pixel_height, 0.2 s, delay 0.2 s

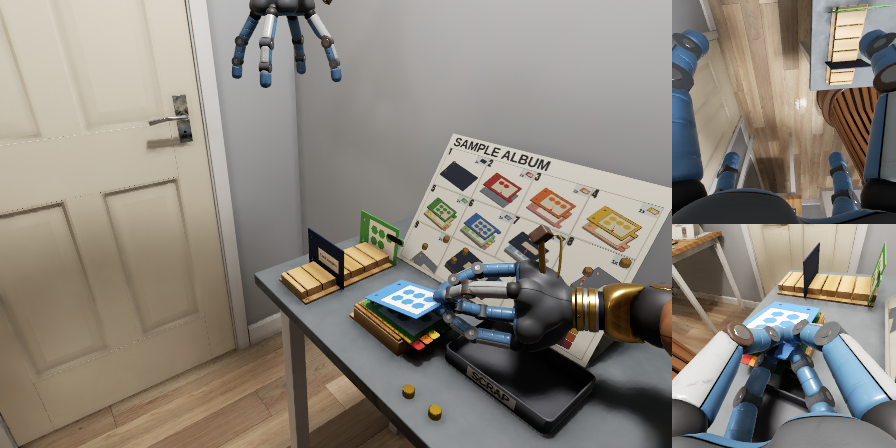R 175 409 546, -86 24 45, 45 77 45, 1, tips 0 -10 178, 10 0 177, 0 11 178, -11 1 177. L -107 104 926, 0 100 0, 97 0 -23, 195, tips 0 110 179, 110 0 179, 0 -110 179, -110 0 179. Base. Camera 496, 0 45 89, 100 0 0

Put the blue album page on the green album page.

R441298083500500500499t500521485i473502481m503470478r529495479 L284071392 B500500500
